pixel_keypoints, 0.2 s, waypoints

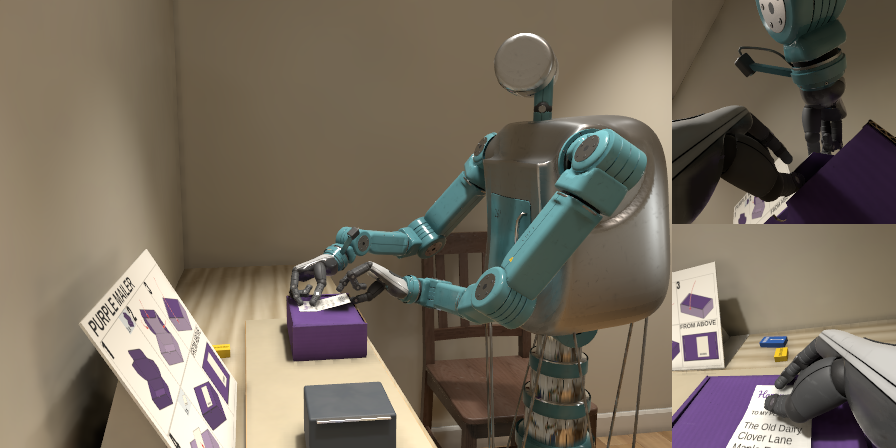R -67 172 1293, -3 72 -70, -100 0 3, 4, tips 16 32 125, 16 59 125, 6 44 74. L 20 156 1299, -86 44 -24, 40 89 20, 8, tips 16 -29 125, 15 -61 125, 7 -43 74. Base. Camera 456, 0 -99 -15

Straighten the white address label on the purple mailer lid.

R473555500477616501463616501t497501500i498506501m499500499 L562562499519605500515592501t498499500i500500500m500500500 B500500500
